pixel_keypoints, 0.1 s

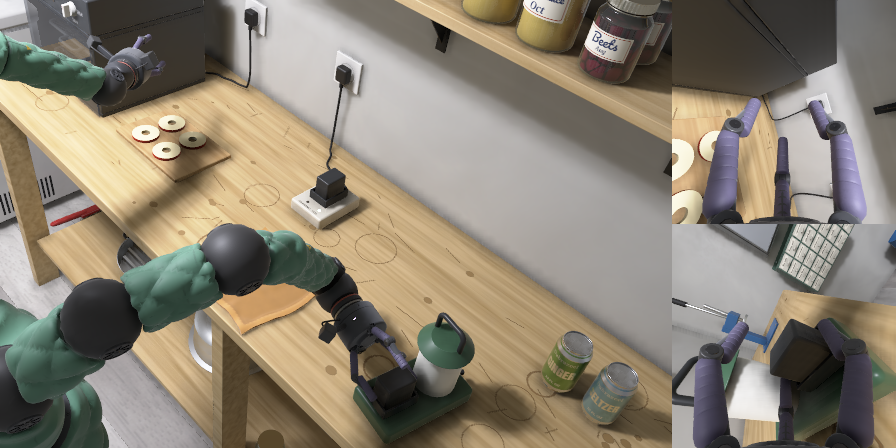R 103 266 1133, 51 69 -52, -82 58 -3, 86. L -444 -401 1571, 10 -50 86, 14 -85 -51, 63. Camera 1042, 12 -73 -67

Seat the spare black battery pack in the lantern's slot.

R517636505580688505528744505 L294268500312220500313271500
